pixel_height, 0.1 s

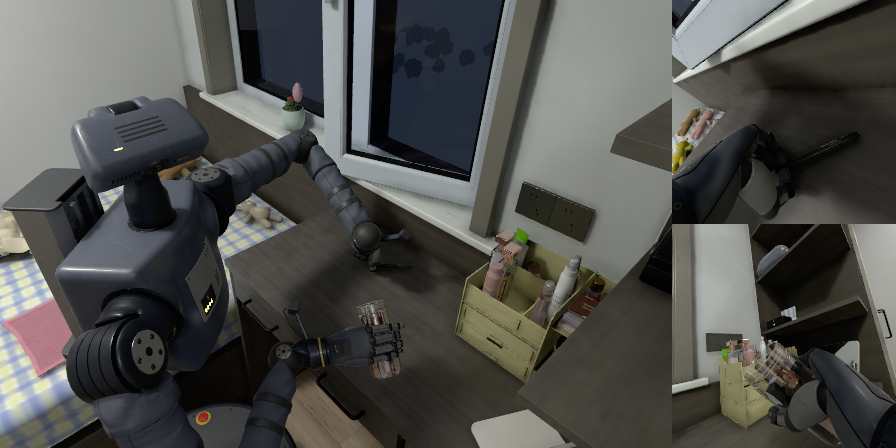R 108 743 659, 77 35 54, 61 -64 -46, 36, tips 15 21 125, 20 82 128, 4 63 125, -13 74 121, -28 82 109. L 109 881 1030, 10 99 0, 4 -1 -100, 0, tips 17 -36 106, 19 -56 107, 6 -44 65, -10 -40 58, -21 -40 53. Base. Camera 880, 0 57 82, 100 0 0

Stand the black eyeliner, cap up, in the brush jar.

R391324137500506500486t501533493i501488500m500490496r500504500l500493501 L372261019500500500501t501495498i501506497m500500498r499499499l500499499 B500500500
